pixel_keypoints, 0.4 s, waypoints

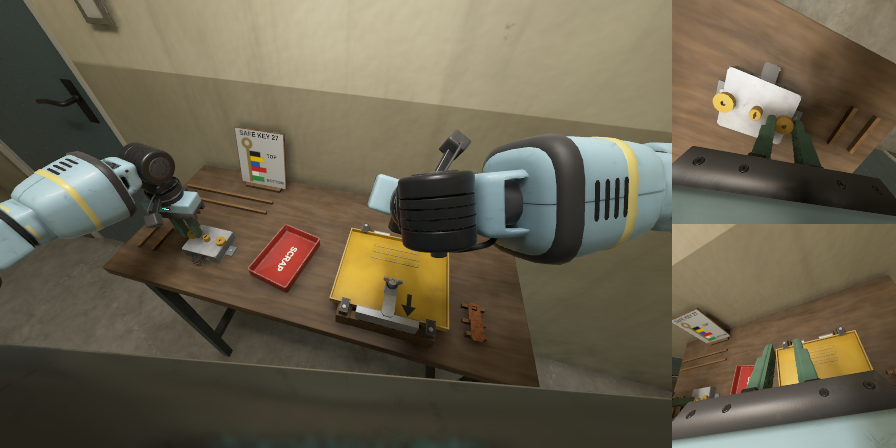R 109 -43 463, 6 -14 99, 95 30 -1, 26. L -368 20 677, 0 66 75, -99 -8 8, 24. Base. Camera 1421, 0 -66 -75

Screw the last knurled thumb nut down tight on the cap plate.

R577469501 L333458502353503514357517489
